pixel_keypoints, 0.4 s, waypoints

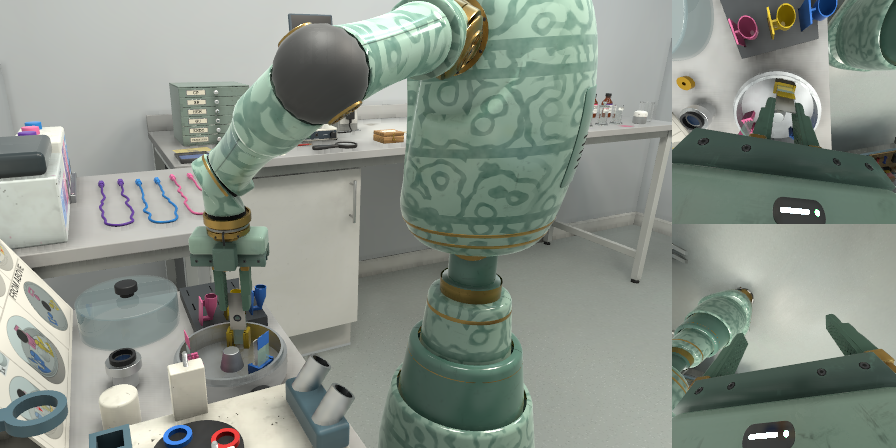R 349 -333 1555, -1 94 33, 41 -30 86, 110. L -159 122 815, 0 92 39, 100 0 -2, 25. Base. Camera 483, 1 -94 -33

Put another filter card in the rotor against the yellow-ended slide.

R617272500 L394517510412621506387621506 B500500500
